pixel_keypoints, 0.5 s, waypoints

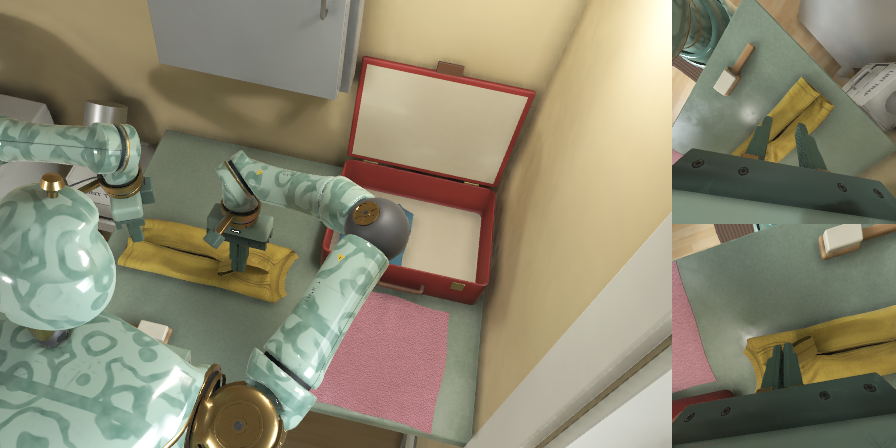R -185 76 1187, -13 74 66, -97 -24 8, 3. L -363 4 1130, -8 58 81, -27 -80 54, 33. Base. Camera 1114, 8 -57 -81

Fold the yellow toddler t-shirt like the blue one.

R391514469396582475387578474 L288440500
